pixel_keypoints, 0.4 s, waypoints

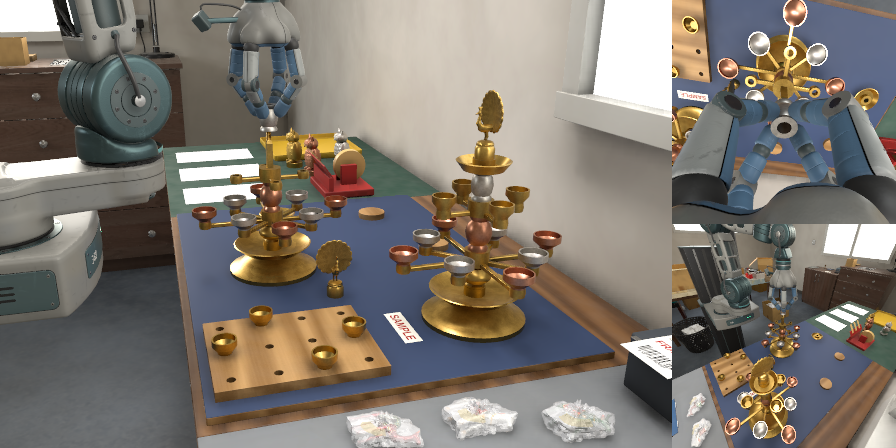R -109 -189 1041, 2 94 34, 34 -33 88, 20, tips 0 -19 156, 20 0 156, 0 20 157, -20 0 157. Base. Camera 460, 0 -94 -33

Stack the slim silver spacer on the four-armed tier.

R428244512429360518436355506t500508497i488500494m500485492r513500493 B500500500
